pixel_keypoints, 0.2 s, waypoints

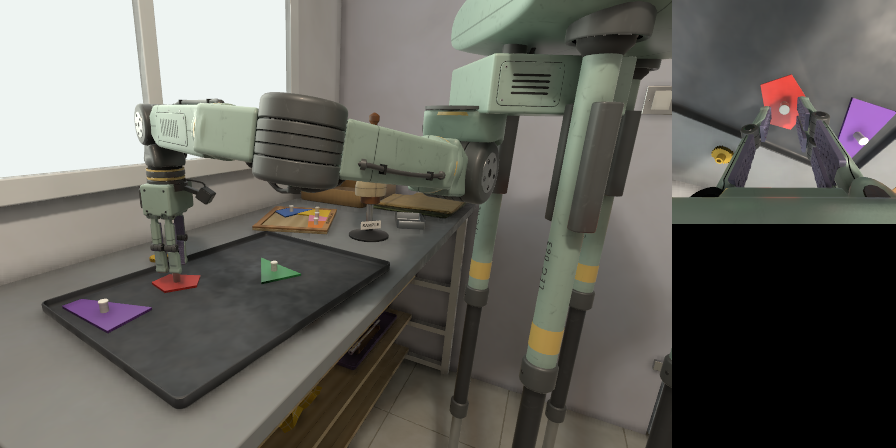R -304 66 711, -2 96 28, -12 27 -96, 33. Base. Camera 319, 2 -96 -27

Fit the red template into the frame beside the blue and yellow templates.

R334471506347554506333570506 B500500500
